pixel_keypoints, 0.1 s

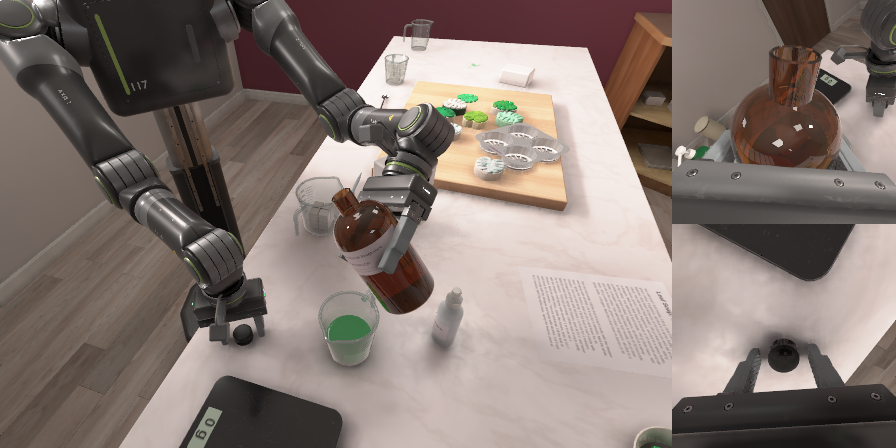R -173 202 678, 3 74 67, -97 17 -15, 55. L 42 46 507, -44 88 -20, -52 -7 85, 85. Camera 613, -3 -74 -67

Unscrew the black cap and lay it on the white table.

R392601500427653500386667500 L564434498511539491551553507
